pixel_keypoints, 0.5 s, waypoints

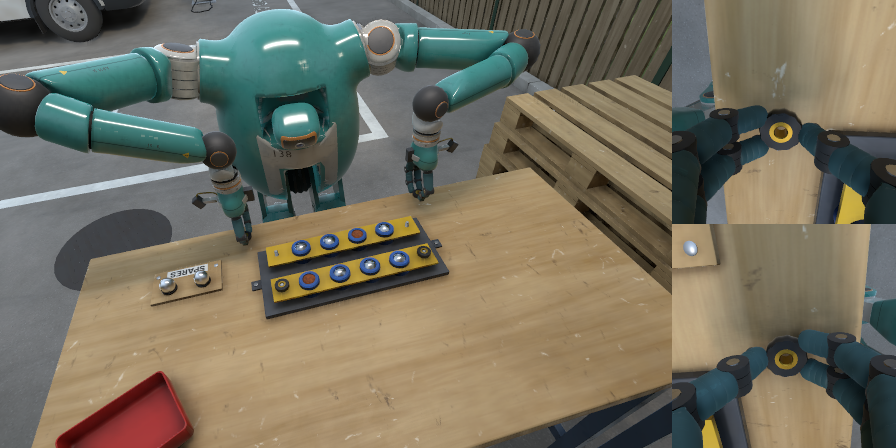R -219 25 863, 4 71 70, -22 -68 70, 20, tips 0 -19 144, 12 18 146, -12 19 146. L 208 -82 910, 6 71 70, 24 67 -70, 20, tips 0 18 144, 12 -19 146, -12 -18 146. Base. Camera 1493, -5 -71 -70

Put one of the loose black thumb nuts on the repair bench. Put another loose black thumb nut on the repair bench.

R397464514409531509408510515t500497500i500504500m500504500 L584409531582471533578461523t500501500i500499500m500499500 B500500500
